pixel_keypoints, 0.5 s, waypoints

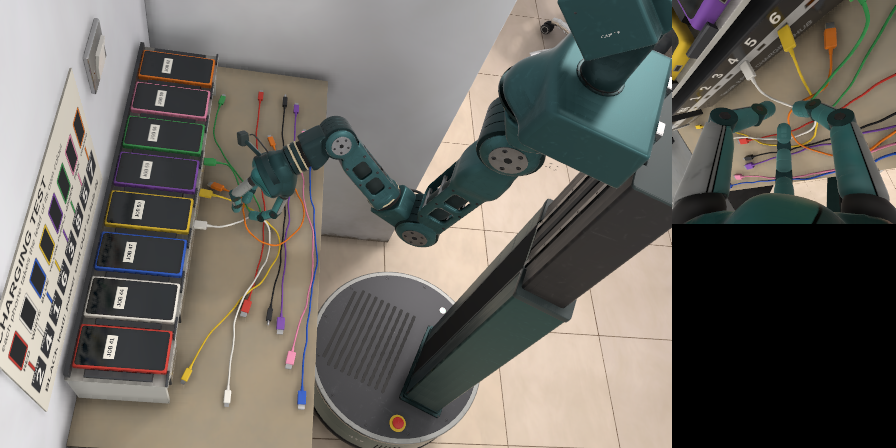R -179 -36 1295, -57 52 64, 72 -7 69, 25, tips 0 -21 152, 18 10 153, -18 10 153. Base. Camera 1228, 17 -47 -87

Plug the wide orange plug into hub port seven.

R431444497402502506423492505t500500501i500500500m500500500 B500500500
